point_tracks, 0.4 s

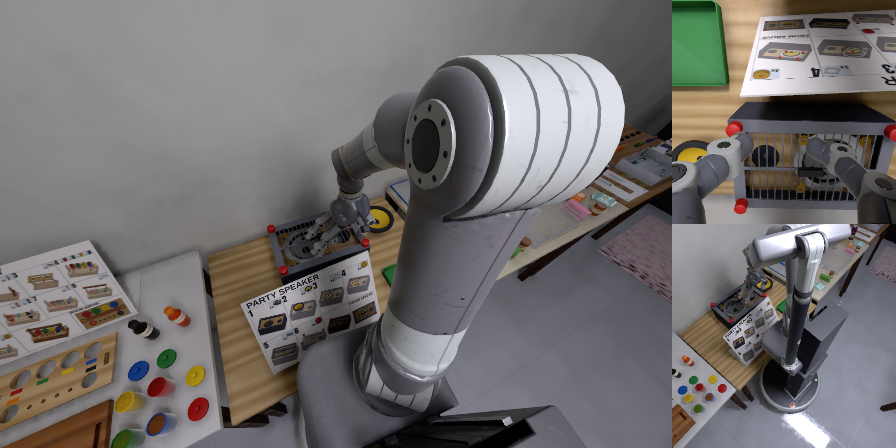R 40 37 767, 1 64 77, -94 27 -22, 52, tips 0 -43 176, 30 125 157, 0 32 178, -30 125 157. Base. Camera 940, 0 -64 -77
0: (348.9, 208.6, 0.675)
1: (357.9, 231.5, 0.775)
2: (336.9, 237.8, 0.760)
3: (0.000, -0.043, 0.176)
4: (0.030, 0.125, 0.157)
5: (0.000, 0.032, 0.178)
6: (-0.030, 0.125, 0.157)
base: (0.000, 0.000, 0.000)

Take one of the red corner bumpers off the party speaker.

0: (325.8, 211.4, 0.669)
1: (334.5, 235.0, 0.766)
2: (319.2, 239.6, 0.755)
3: (0.000, -0.028, 0.174)
4: (0.030, 0.123, 0.158)
5: (0.000, 0.020, 0.175)
6: (-0.030, 0.123, 0.158)
